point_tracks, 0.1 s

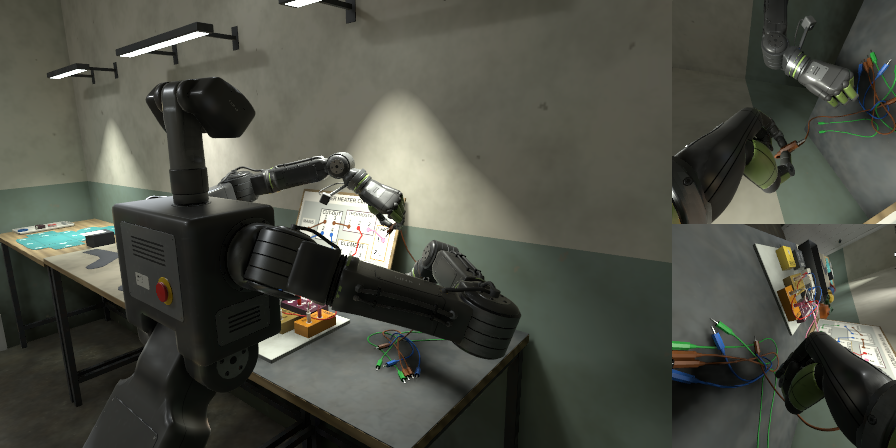R 176 230 1117, 25 79 56, -87 -6 48, 0, tips 21 44 80, 17 47 124, 6 44 74, -10 40 67, -23 39 59. L 158 12 1188, 48 72 51, -61 -15 78, 1, tips 18 -33 107, 19 -54 109, 7 -45 63, -10 -43 56, -22 -42 51. Base. Camera 564, -4 -98 -21
0: (397.6, 280.6, 1.051)
1: (409.7, 316.1, 1.113)
2: (402.0, 314.8, 1.122)
3: (0.021, 0.044, 0.080)
4: (0.017, 0.047, 0.124)
5: (0.006, 0.044, 0.074)
6: (-0.010, 0.040, 0.067)
7: (-0.023, 0.039, 0.059)
10: (375.5, 193.4, 1.127)
11: (392.1, 226.9, 1.196)
12: (397.8, 228.1, 1.180)
13: (0.018, -0.033, 0.107)
14: (0.019, -0.054, 0.109)
15: (0.007, -0.045, 0.063)
16: (-0.010, -0.043, 0.056)
17: (-0.022, -0.042, 0.051)
base: (0.000, 0.000, 0.000)

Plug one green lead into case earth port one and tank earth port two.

0: (389.3, 289.8, 1.079)
1: (401.9, 322.2, 1.145)
2: (394.5, 321.0, 1.154)
3: (0.021, 0.045, 0.080)
4: (0.017, 0.048, 0.125)
5: (0.006, 0.043, 0.074)
6: (-0.010, 0.040, 0.066)
7: (-0.022, 0.038, 0.060)
10: (375.5, 193.3, 1.127)
11: (392.3, 226.9, 1.196)
12: (397.7, 228.1, 1.180)
13: (0.018, -0.043, 0.104)
14: (0.023, -0.037, 0.095)
16: (-0.011, -0.043, 0.056)
17: (-0.021, -0.042, 0.051)
